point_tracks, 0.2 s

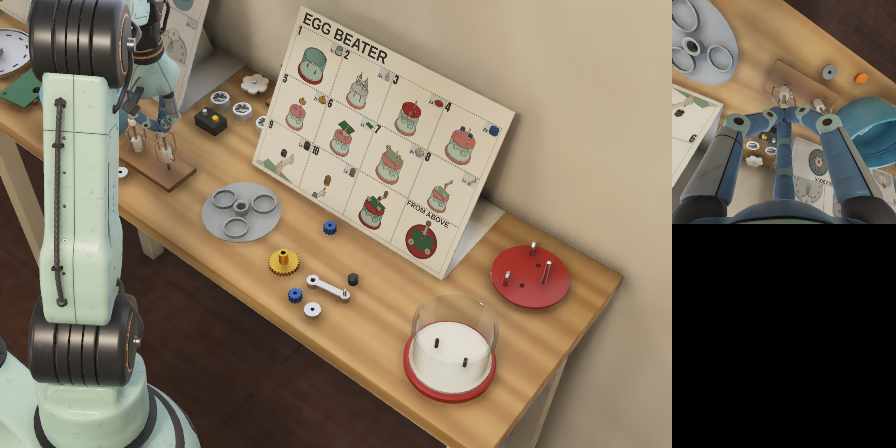R -298 -172 1521, 1 64 77, -75 -50 43, 0, tips 0 -8 146, 7 4 146, -7 4 146. Base. Camera 1170, 0 -65 -76
0: (147.8, 66.9, 1.429)
1: (163.6, 124.4, 1.516)
2: (155.7, 119.1, 1.525)
3: (0.000, -0.008, 0.146)
4: (0.007, 0.004, 0.146)
5: (-0.007, 0.004, 0.146)
base: (0.000, 0.000, 0.000)

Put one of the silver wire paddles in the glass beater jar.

0: (153.4, 60.1, 1.402)
1: (170.4, 120.0, 1.488)
2: (159.6, 112.9, 1.500)
3: (0.000, 0.007, 0.137)
4: (-0.012, -0.007, 0.133)
5: (0.012, -0.007, 0.132)
